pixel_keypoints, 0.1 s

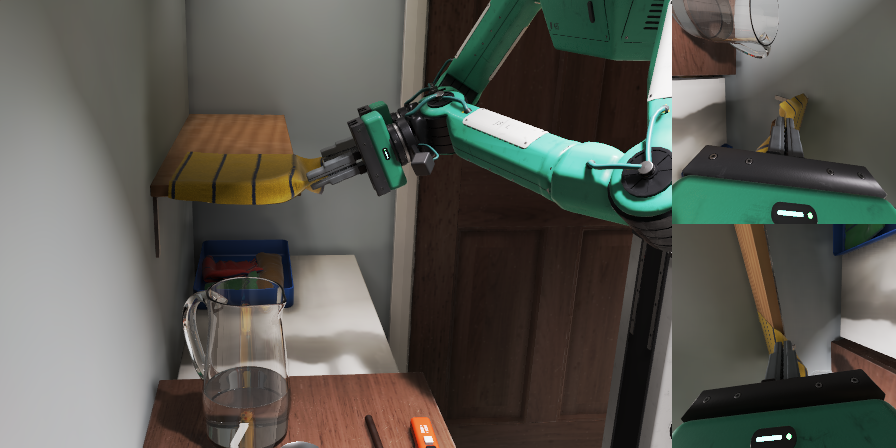R -12 -119 1279, -94 33 1, 32 89 32, 2. L -28 -66 1078, -92 39 2, -37 -87 -32, 2. Base. Camera 618, 2 -96 -30

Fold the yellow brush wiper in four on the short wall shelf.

R558363500489382498496412502 L555384500477419499484443501 B500500500
